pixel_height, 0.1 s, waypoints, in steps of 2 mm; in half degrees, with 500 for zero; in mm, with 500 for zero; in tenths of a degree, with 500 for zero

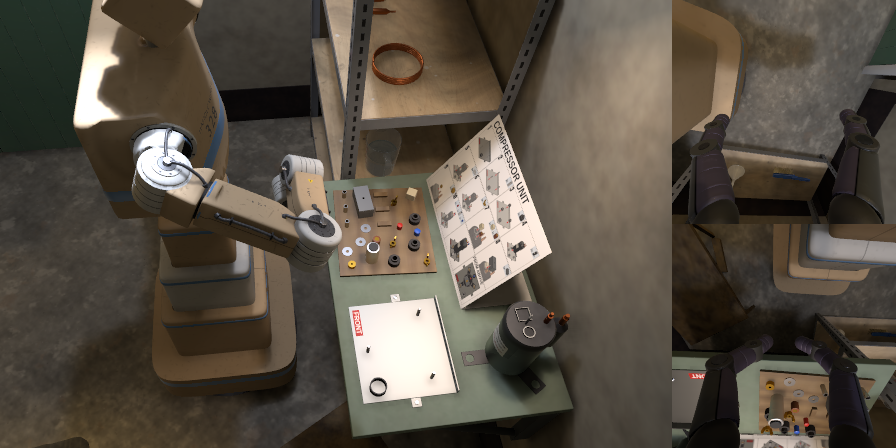R -65 1288 766, 0 100 0, -14 0 99, 25, tips 0 -21 146, 0 21 146. L -451 1562 1300, -14 99 8, -44 -14 89, 126, tips 0 75 146, 0 -74 147. Base. Camera 2181, 3 84 55, 100 -4 0

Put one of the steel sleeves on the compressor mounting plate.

R290246446500500500499t500500500i500500500 L185150310500500500500 B522502525
